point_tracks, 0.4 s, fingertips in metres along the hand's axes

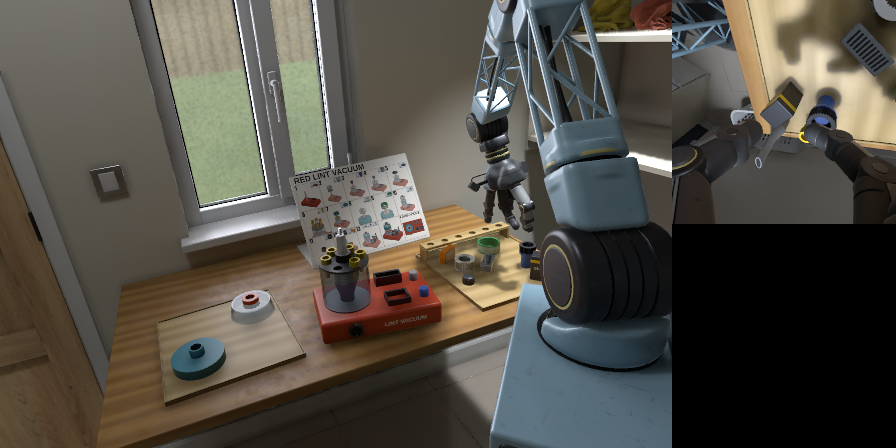R 490 -4 1224, 36 93 11, -11 -8 99, 41, tips 0 -33 176, 30 125 157, 0 31 178, -30 122 159. Base. Camera 699, -10 -91 -40
0: (504.8, 179.4, 1.211)
1: (525.0, 222.5, 1.194)
2: (513.4, 220.8, 1.254)
3 thumb: (0.000, -0.033, 0.176)
4 index: (0.030, 0.125, 0.157)
5 middle: (0.000, 0.031, 0.178)
6 ring: (-0.030, 0.122, 0.159)
base: (0.000, 0.000, 0.000)

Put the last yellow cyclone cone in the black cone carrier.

0: (531.0, 188.2, 1.257)
1: (548.9, 230.5, 1.231)
2: (539.6, 229.1, 1.292)
6 ring: (-0.030, 0.125, 0.157)
